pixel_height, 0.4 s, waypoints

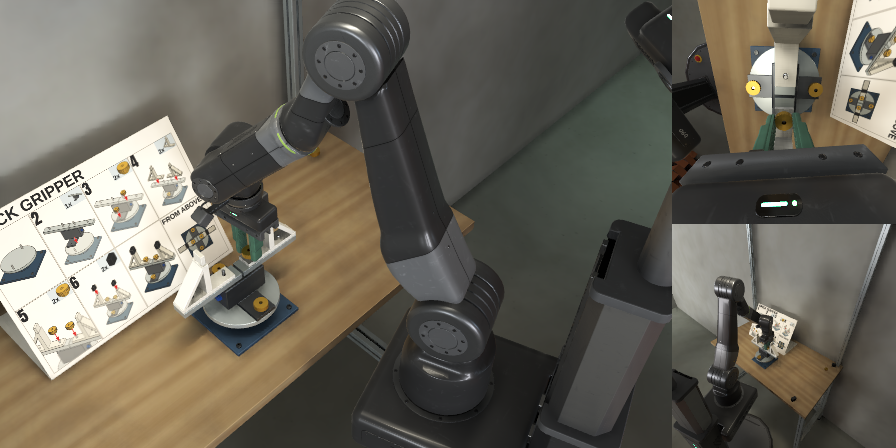R -151 985 915, 0 100 0, -80 0 60, 23. Base. Camera 1131, 0 71 70, 100 0 0

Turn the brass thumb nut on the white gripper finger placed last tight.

R248248147500604500477 B500500500
